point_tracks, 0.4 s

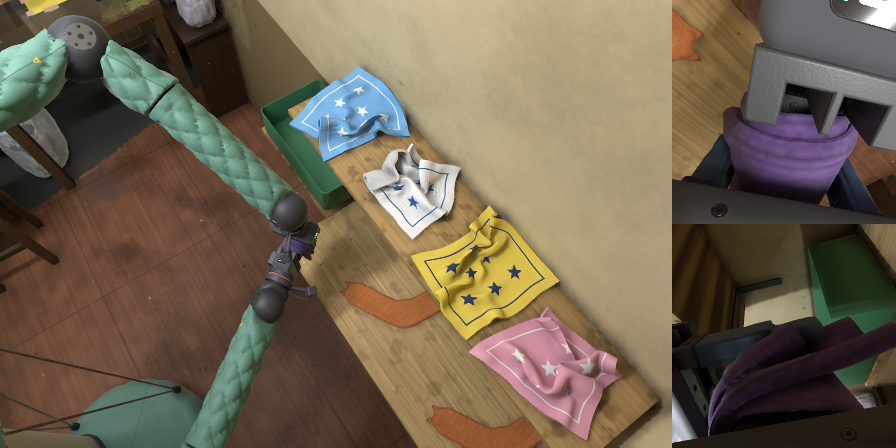R -86 20 1244, 39 -86 34, 4 39 92, 6. L -93 43 1256, 6 35 94, -92 -34 18, 60. Base. Camera 2079, -2 -43 -90
0: (281.9, 272.4, 1.203)
1: (301.1, 228.9, 1.232)
2: (302.2, 232.7, 1.256)
10: (292.7, 223.7, 1.144)
11: (285.3, 234.4, 1.263)
12: (313.4, 245.0, 1.248)
base: (0.000, 0.000, 0.000)

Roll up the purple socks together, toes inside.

0: (282.1, 272.3, 1.203)
1: (301.3, 228.6, 1.231)
2: (302.5, 232.8, 1.258)
10: (292.9, 223.7, 1.143)
11: (286.0, 234.6, 1.263)
12: (313.1, 244.9, 1.249)
